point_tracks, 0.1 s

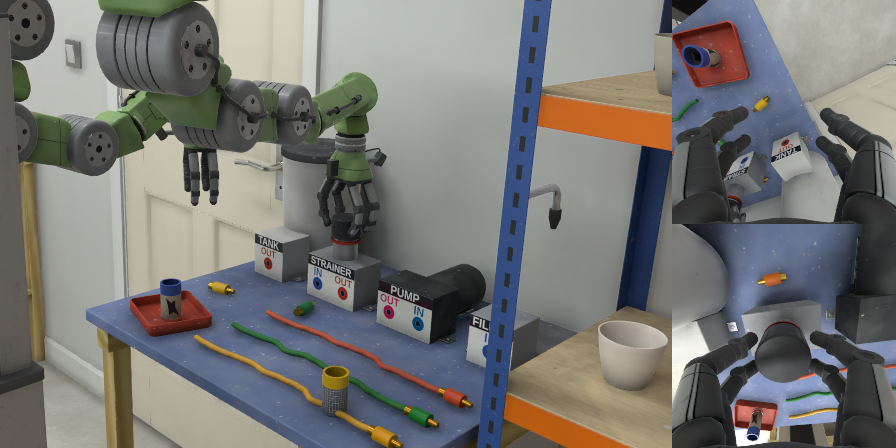R 21 -2 1684, -4 95 30, 64 26 -72, 58, tips 18 -37 147, 18 37 146, -18 37 147, -18 -37 146. L -274 -66 1718, -4 95 30, -29 -30 91, 80, tips 19 48 147, 18 -48 147, -18 -48 146, -18 48 146. Base. Camera 667, 4 -95 -30
0: (348.5, 163.2, 1.648)
1: (333.1, 217.1, 1.712)
2: (358.5, 227.2, 1.656)
3: (0.018, -0.037, 0.147)
4: (0.018, 0.037, 0.146)
5: (-0.018, 0.037, 0.147)
6: (-0.018, -0.037, 0.146)
10: (199.2, 132.0, 1.682)
11: (196.1, 184.0, 1.763)
12: (203.2, 197.0, 1.672)
13: (0.019, 0.048, 0.147)
14: (0.018, -0.048, 0.147)
15: (-0.018, -0.048, 0.146)
16: (-0.018, 0.048, 0.146)
base: (0.000, 0.000, 0.000)

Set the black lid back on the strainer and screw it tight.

0: (348.6, 163.3, 1.648)
1: (333.9, 217.4, 1.711)
2: (357.9, 227.0, 1.657)
3: (0.018, -0.034, 0.147)
4: (0.018, 0.035, 0.147)
5: (-0.018, 0.034, 0.147)
6: (-0.018, -0.034, 0.147)
10: (199.3, 132.0, 1.682)
11: (196.2, 184.0, 1.764)
12: (203.2, 197.1, 1.672)
15: (-0.018, -0.048, 0.147)
16: (-0.018, 0.049, 0.147)
